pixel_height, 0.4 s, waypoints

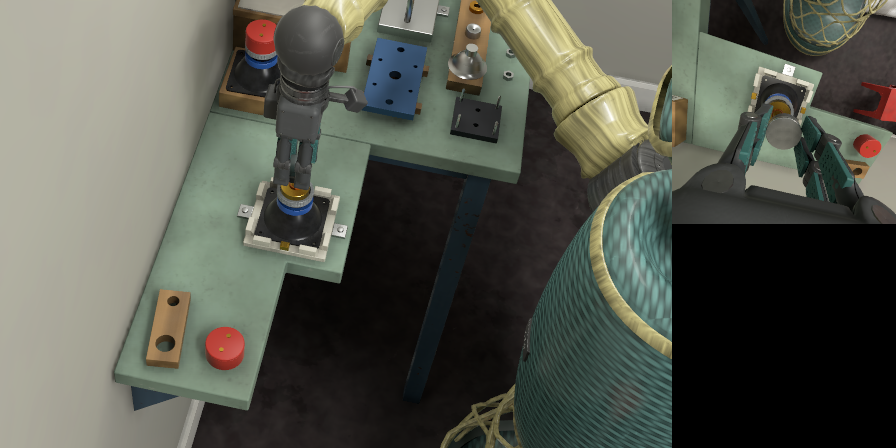R 45 1122 983, -1 100 -1, -18 -1 -98, 41. Camera 1273, 7 79 61, 100 -9 0

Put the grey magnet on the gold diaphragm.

R297167128501500499490
